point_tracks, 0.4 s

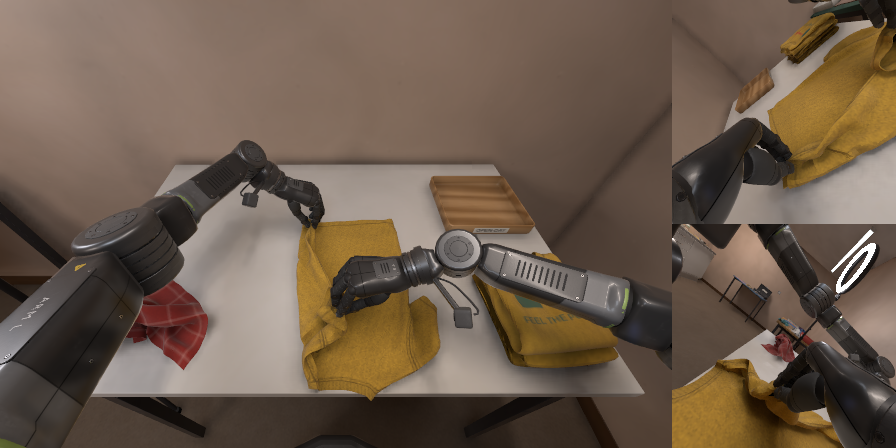R 11 155 521, -51 64 57, -85 -28 -44, 0, tips 14 38 125, 21 49 125, 4 47 125, -12 47 122, -28 49 109. L -64 -3 737, 14 69 71, -99 12 7, 0, tips 15 -39 125, 21 -54 126, 6 -52 127, -13 -47 122, -28 -49 109. Base. Head 0 42. Camera 1348, 0 -69 -72
0: (380.8, 272.5, 0.453)
1: (345.6, 309.0, 0.526)
2: (336.4, 307.3, 0.517)
3: (0.014, 0.038, 0.125)
4: (0.021, 0.049, 0.125)
5: (0.004, 0.047, 0.125)
6: (-0.012, 0.047, 0.122)
7: (-0.028, 0.049, 0.109)
10: (299.4, 185.7, 0.651)
11: (306.2, 222.5, 0.738)
12: (313.8, 221.5, 0.736)
13: (0.015, -0.039, 0.125)
14: (0.021, -0.054, 0.126)
15: (0.006, -0.052, 0.127)
16: (-0.013, -0.047, 0.122)
17: (-0.028, -0.049, 0.109)
base: (0.000, 0.000, 0.000)
head: (0.000, 0.732)

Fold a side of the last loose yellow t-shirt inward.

0: (391.9, 283.2, 0.480)
1: (353.4, 316.1, 0.549)
2: (345.1, 314.5, 0.539)
3: (0.021, 0.080, 0.100)
4: (0.018, 0.025, 0.113)
5: (0.005, 0.035, 0.119)
10: (300.6, 188.2, 0.655)
11: (308.5, 224.3, 0.742)
12: (316.1, 223.2, 0.740)
13: (0.021, -0.083, 0.100)
14: (0.019, -0.030, 0.114)
15: (0.005, -0.037, 0.119)
head: (-0.003, 0.731)
